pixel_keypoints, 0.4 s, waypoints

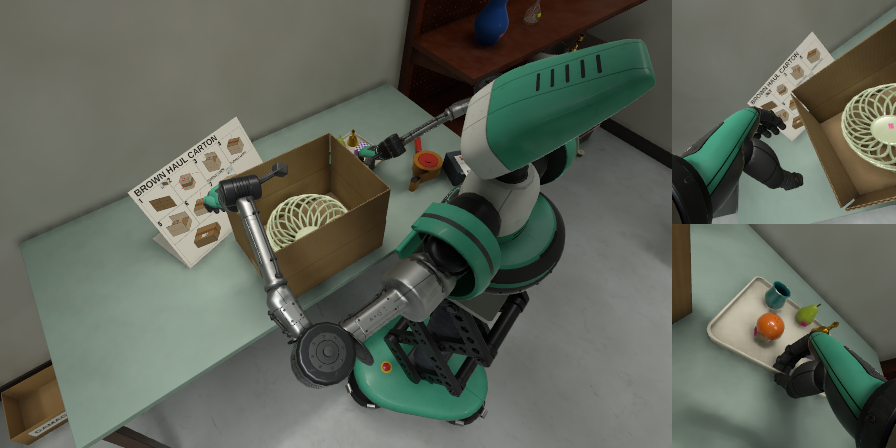R 112 -202 1511, -2 59 81, -64 -63 44, 0, tips 16 40 123, 25 52 124, 7 53 124, -10 40 58, -21 40 52. L -236 -18 944, -1 60 80, 65 62 -45, 75, tips 15 -1 125, 21 -92 125, 4 -91 126, -13 -93 121, -27 -94 107. Base. Camera 1104, 1 -60 -80

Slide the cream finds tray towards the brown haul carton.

R533389497533429495528421498t502497500i502502499m500501499r500500501l500500501 L390436500t500500500i500500500m500500500r500500500l500500500 B500500500
